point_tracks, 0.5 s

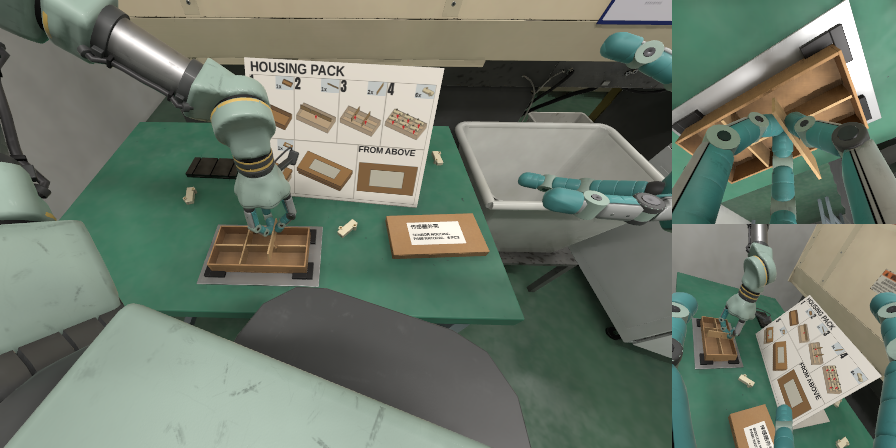R 218 -73 247, -86 -36 36, 51 -67 55, 142, tips 0 -82 147, 71 41 147, -71 41 147. L -129 5 533, 0 65 76, 100 3 -2, 0, tips 0 9 147, 6 -5 146, -6 -5 146. Base. Head 19 53. Camera 503, 0 -59 -81
0: (746.0, 186.1, 0.204)
1: (562.9, 199.2, 0.202)
2: (567.4, 109.7, 0.291)
3: (0.000, -0.082, 0.147)
4: (0.071, 0.041, 0.147)
5: (-0.071, 0.041, 0.147)
10: (259.4, 179.9, 0.442)
11: (277.1, 225.5, 0.533)
12: (267.1, 225.3, 0.533)
13: (0.000, 0.009, 0.147)
14: (0.006, -0.005, 0.146)
15: (-0.006, -0.005, 0.146)
base: (0.000, 0.000, 0.000)
head: (0.335, 0.933)

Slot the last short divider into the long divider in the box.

0: (745.5, 186.1, 0.204)
1: (562.2, 199.2, 0.202)
2: (567.1, 109.5, 0.291)
10: (255.0, 183.1, 0.449)
11: (277.1, 227.6, 0.539)
12: (267.6, 227.9, 0.540)
13: (0.000, -0.002, 0.141)
14: (-0.007, 0.003, 0.138)
15: (0.007, 0.003, 0.138)
